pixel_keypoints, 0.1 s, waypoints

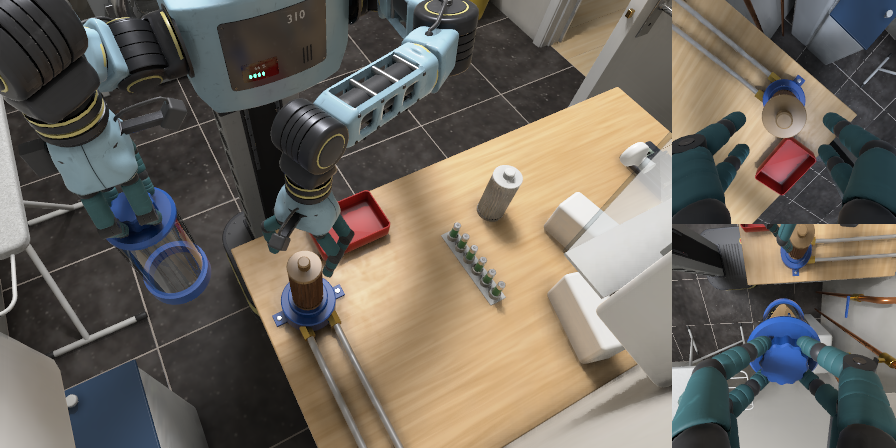R -226 -19 519, 0 51 86, 41 78 -47, 23, tips 19 -19 130, 19 20 131, -19 22 130, -19 -21 130. L -44 38 704, -7 62 78, -91 -36 22, 73, tips 19 45 131, 19 -44 131, -19 -44 131, -19 44 131. Base. Camera 830, 1 -52 -86

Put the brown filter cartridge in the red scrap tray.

R248365500294459494300489506t499524489i502462477m502462479r502538477 L471488557446545548494575551t500498500i500502500m500502500r500498500 B500500500
